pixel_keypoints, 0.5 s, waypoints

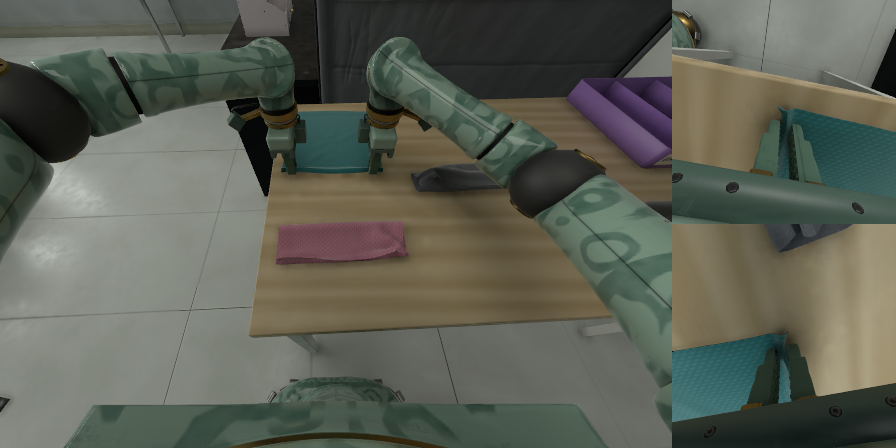R 89 -139 549, -2 54 84, 0 84 -54, 11. L -107 -139 549, 0 54 84, -1 -84 54, 11. Base. Head 0 57. Camera 400, 0 -54 -84

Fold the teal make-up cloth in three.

R544343511535406505536417513 L446344510456406505455417513 B500500500 E499500
